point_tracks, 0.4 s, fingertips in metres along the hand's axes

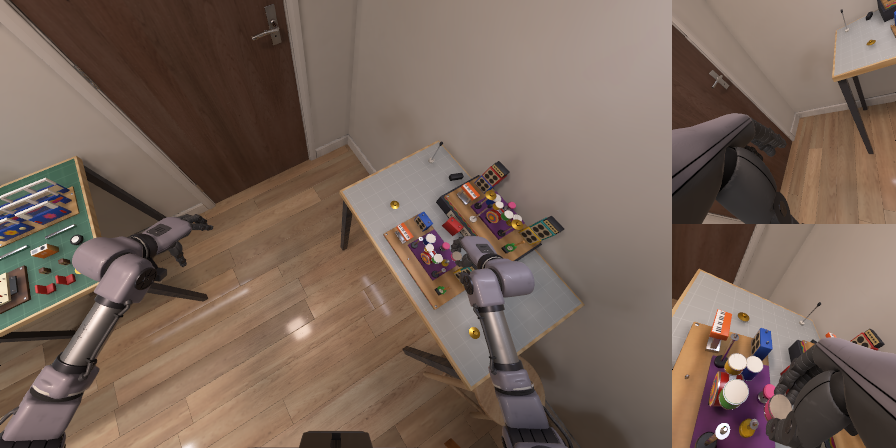R 381 100 797, 0 37 93, 0 -93 37, 23, tips 14 28 125, 22 66 125, 5 65 125, -12 43 56, -28 40 51. L -391 55 705, 0 36 93, -38 86 -34, 96, tips 15 12 123, 26 -105 124, 5 -106 125, -16 -106 122, -40 -102 103. Base. Head 0 69. Camera 1707, 0 -36 -93
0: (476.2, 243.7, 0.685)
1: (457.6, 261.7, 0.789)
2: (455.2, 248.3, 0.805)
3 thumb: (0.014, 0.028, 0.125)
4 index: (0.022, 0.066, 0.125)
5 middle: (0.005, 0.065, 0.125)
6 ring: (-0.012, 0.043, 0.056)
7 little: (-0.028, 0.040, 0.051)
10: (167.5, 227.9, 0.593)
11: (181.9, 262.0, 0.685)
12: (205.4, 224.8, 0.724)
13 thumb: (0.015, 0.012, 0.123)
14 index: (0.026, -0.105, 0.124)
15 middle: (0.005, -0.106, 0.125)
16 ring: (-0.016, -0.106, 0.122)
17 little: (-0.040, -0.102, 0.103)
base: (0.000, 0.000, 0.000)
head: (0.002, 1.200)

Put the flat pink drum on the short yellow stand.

0: (467.4, 248.7, 0.729)
1: (450.6, 262.8, 0.836)
2: (449.2, 254.3, 0.846)
3 thumb: (0.016, 0.040, 0.122)
4 index: (0.021, 0.059, 0.124)
5 middle: (0.005, 0.059, 0.123)
7 little: (-0.027, 0.040, 0.051)
10: (167.3, 227.8, 0.593)
11: (181.7, 261.9, 0.685)
12: (205.3, 224.7, 0.724)
